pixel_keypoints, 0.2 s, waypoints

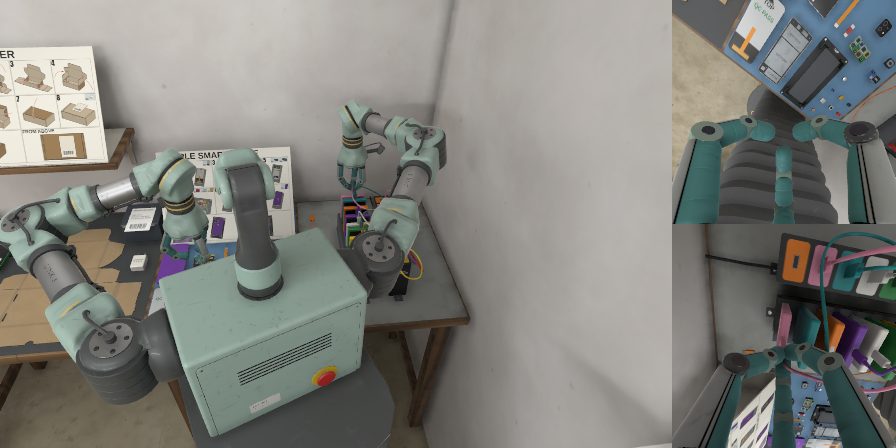R 52 -121 1371, 2 75 66, -24 64 -73, 0, tips 0 -6 145, 8 3 146, -7 3 146. L -330 76 1021, -2 75 66, 25 -63 73, 22, tips 0 19 133, 16 -10 133, -17 -10 133. Base. Camera 1002, 2 -75 -66

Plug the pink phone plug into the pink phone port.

R516398507517444506516449506t500507497i488495493m511495494 L348488501363539499356554504t500500500i500500500m500500500 B500500500
